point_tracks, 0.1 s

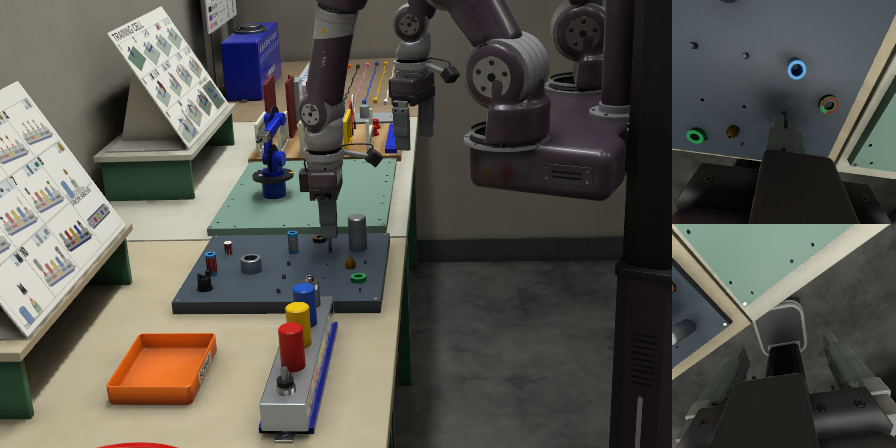R 154 -170 1845, 6 94 35, 50 -33 80, 94. L -12 11 1705, 6 93 35, 11 -36 93, 2. Base. Camera 648, -6 -94 -35
0: (412.0, 75.2, 1.803)
1: (400.8, 143.6, 1.799)
2: (426.3, 128.6, 1.890)
10: (324.1, 165.8, 1.663)
11: (328.8, 227.0, 1.716)
12: (327.4, 231.5, 1.695)
base: (0.000, 0.000, 0.000)

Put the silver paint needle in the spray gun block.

0: (412.1, 75.2, 1.803)
1: (401.0, 143.5, 1.799)
2: (426.5, 128.6, 1.890)
10: (321.5, 155.7, 1.635)
11: (326.8, 218.3, 1.687)
12: (325.5, 222.3, 1.668)
